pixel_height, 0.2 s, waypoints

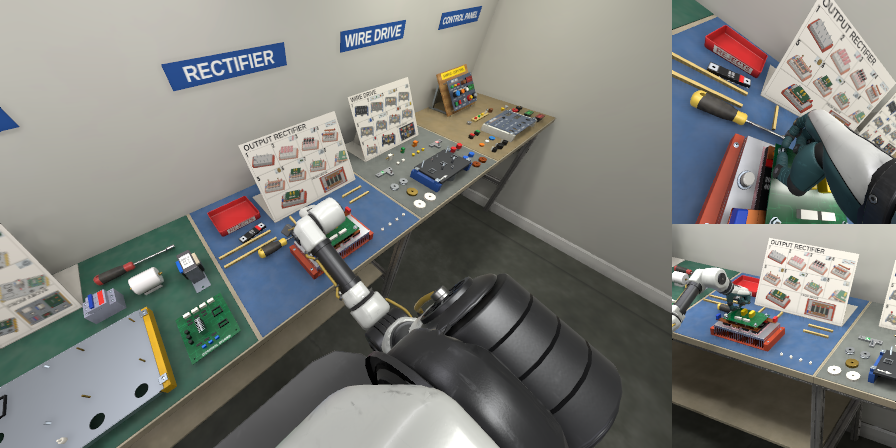R -87 618 516, -3 100 8, -45 -8 89, 1, tips 18 34 106, 19 57 108, 7 44 69, -10 40 62, -22 40 56. Base. Head -39 48. Camera 698, 0 75 67, 100 0 0

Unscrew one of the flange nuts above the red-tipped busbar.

R309231080499452501499t500503499i501495497m500500500r500500500l500499500 B500500500
